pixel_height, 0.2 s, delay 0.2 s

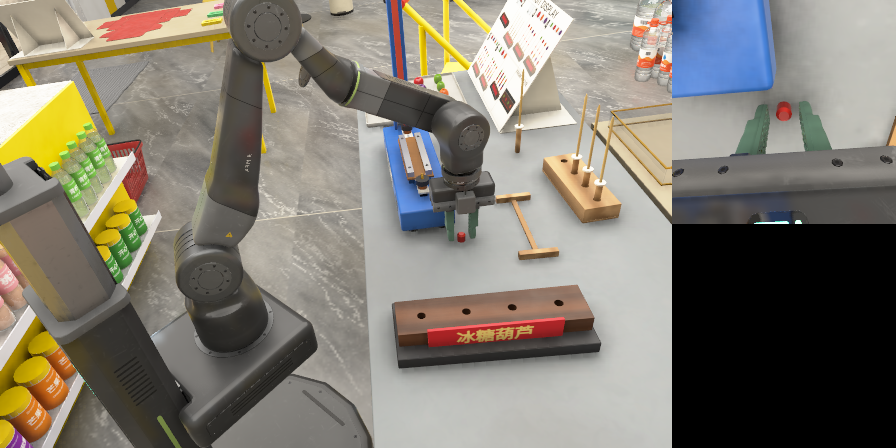R 151 644 777, 0 100 0, 100 0 2, 30. Base. Camera 664, -9 60 79, 99 15 0

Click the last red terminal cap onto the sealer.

R460233014500500500470
